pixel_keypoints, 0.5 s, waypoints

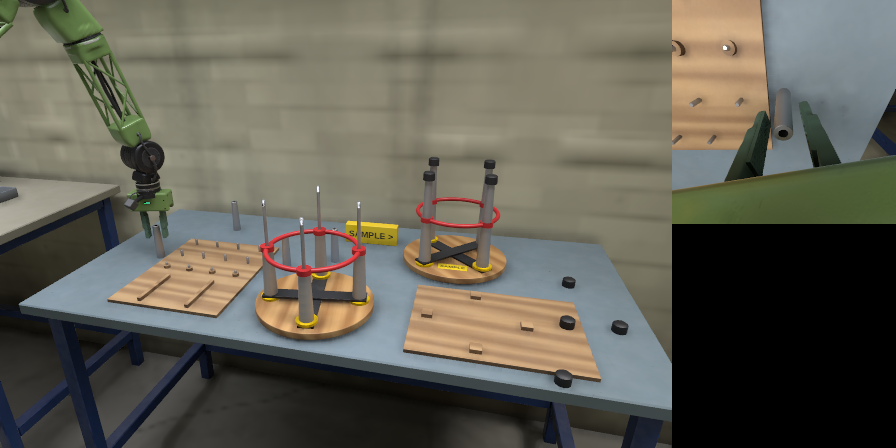R -520 37 1353, 2 93 37, -100 1 3, 38. Base. Camera 584, -2 -93 -37

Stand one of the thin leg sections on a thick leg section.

R315459500326517501318518500 B500500500
